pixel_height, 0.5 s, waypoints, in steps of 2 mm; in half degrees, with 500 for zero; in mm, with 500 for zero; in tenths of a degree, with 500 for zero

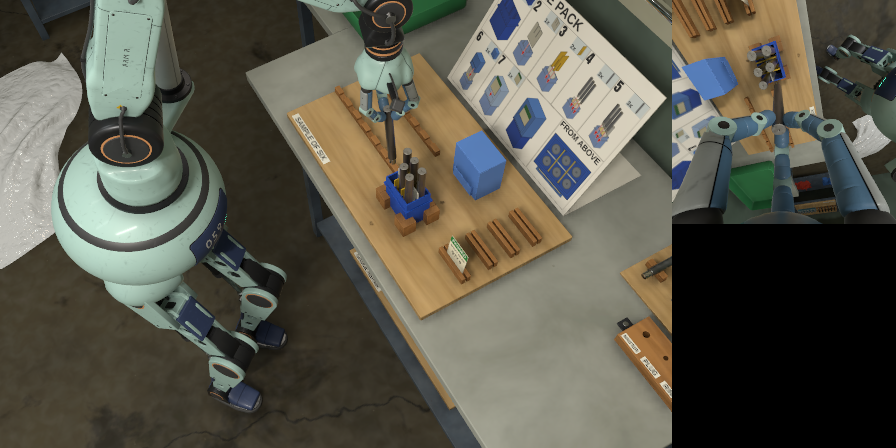R 22 995 824, 0 100 0, -95 0 32, 11, tips 0 -20 146, 10 2 145, -10 3 145. Base. Camera 2067, -5 86 52, 100 6 0

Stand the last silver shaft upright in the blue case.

R391129524506499508489t500514493i485491490m515488490 B499501500
